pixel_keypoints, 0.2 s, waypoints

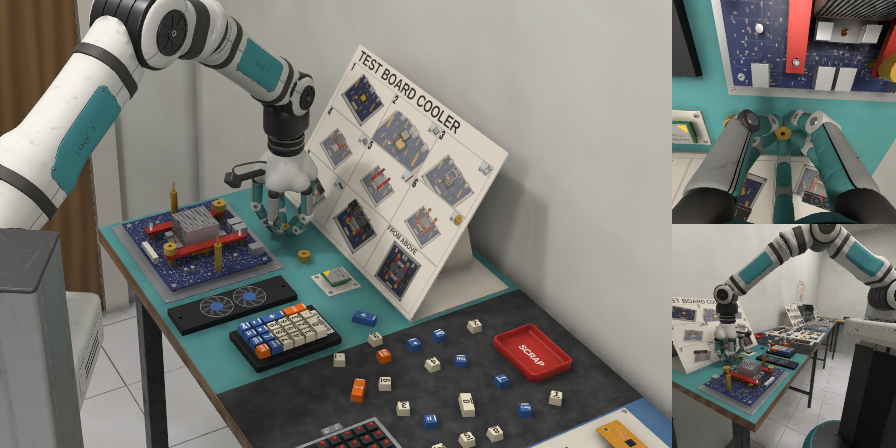R -87 2 1887, -4 83 55, 36 -50 79, 14, tips 0 -17 147, 14 -5 146, 9 11 146, -9 12 147, -15 -6 146. Base. Camera 1085, 4 -83 -56

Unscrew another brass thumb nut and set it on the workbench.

R449419503446514507451505501t501514493i481502489m491487491r511484489l516506490 B500500500
